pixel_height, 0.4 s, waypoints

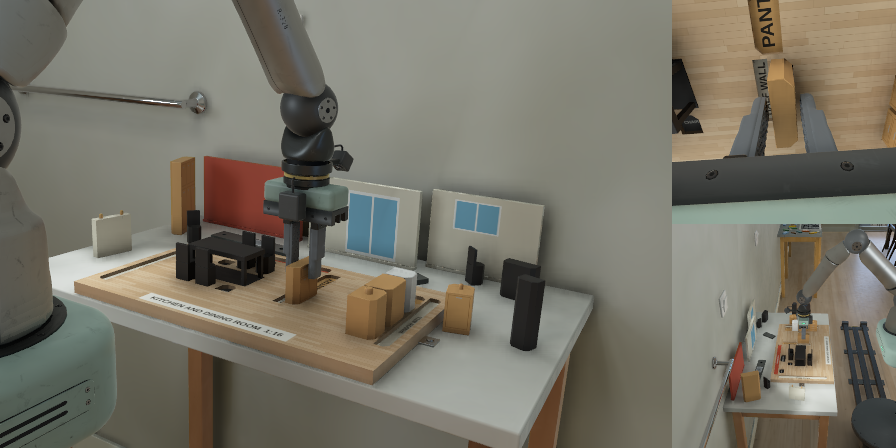R -32 296 882, 0 100 0, 87 0 -49, 27. Base. Camera 360, 1 25 97, 100 -5 0

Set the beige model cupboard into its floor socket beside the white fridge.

R316240104500476500500 B500500500
